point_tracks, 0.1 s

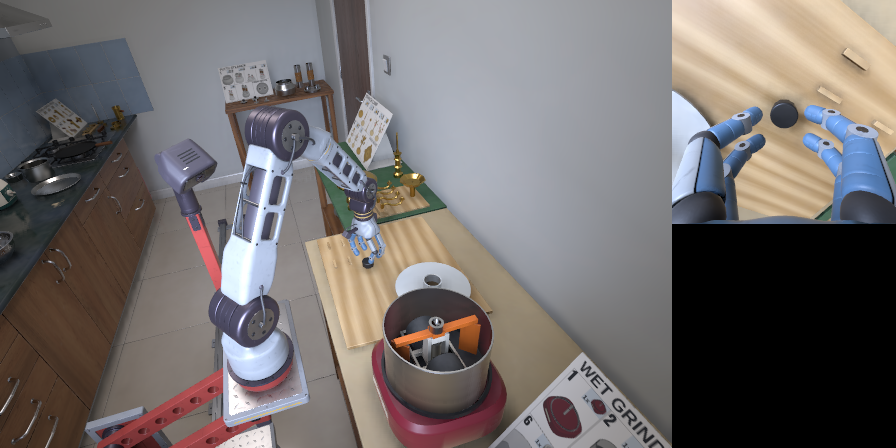R 106 98 1261, 13 82 56, -67 -35 65, 46, tips 18 -31 146, 18 31 146, -18 31 146, -18 -31 146. Base. Camera 870, -12 -82 -56
0: (363.6, 223.1, 1.193)
1: (373.9, 256.1, 1.239)
2: (359.6, 248.3, 1.282)
3: (0.018, -0.031, 0.146)
4: (0.018, 0.031, 0.146)
5: (-0.018, 0.031, 0.146)
6: (-0.018, -0.031, 0.146)
base: (0.000, 0.000, 0.000)

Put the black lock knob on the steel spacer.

0: (363.5, 227.8, 1.201)
1: (373.9, 260.4, 1.247)
2: (359.6, 252.5, 1.291)
4: (0.018, 0.032, 0.146)
6: (-0.018, -0.030, 0.147)
